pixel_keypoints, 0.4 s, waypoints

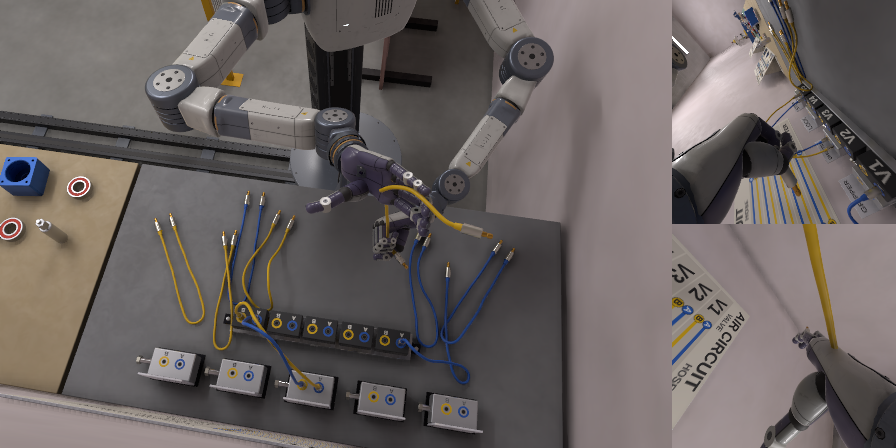R 40 -1 704, -30 63 -71, 95 17 -25, 96, tips 15 -36 107, 21 129 108, 4 130 109, -12 130 105, -30 124 85. L 102 89 1072, -23 96 -18, 97 21 -13, 0, tips 35 -67 101, 20 -42 63, 5 -40 64, -10 -38 58, -22 -37 54. Base. Camera 1184, -1 -38 -92

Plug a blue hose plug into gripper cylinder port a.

R547426501488487501568508501t500500500i500501499r499501500l500499500 L558481500t498499500i503499500m501500500r500500500l501499500
